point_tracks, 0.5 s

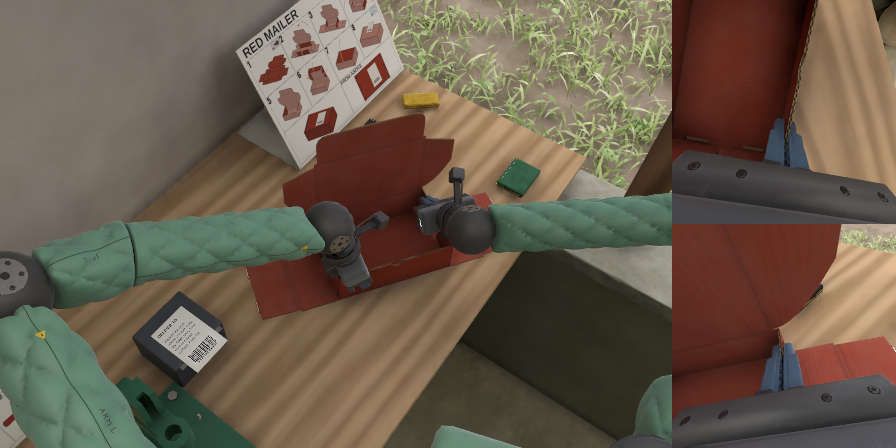R 187 -45 1378, -25 -27 93, 95 -26 18, 2. L 52 109 1285, 31 50 81, 32 75 -58, 3. Base. Camera 1149, 0 -59 -81
0: (449.9, 216.2, 1.266)
1: (420.8, 202.6, 1.376)
2: (430.8, 199.8, 1.380)
10: (343.1, 251.0, 1.187)
11: (363.9, 284.5, 1.278)
12: (359.8, 275.1, 1.291)
base: (0.000, 0.000, 0.000)

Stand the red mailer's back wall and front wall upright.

0: (450.5, 219.5, 1.272)
1: (423.1, 204.6, 1.382)
2: (432.3, 202.3, 1.385)
10: (341.1, 247.4, 1.196)
11: (363.8, 287.0, 1.279)
12: (355.9, 266.3, 1.307)
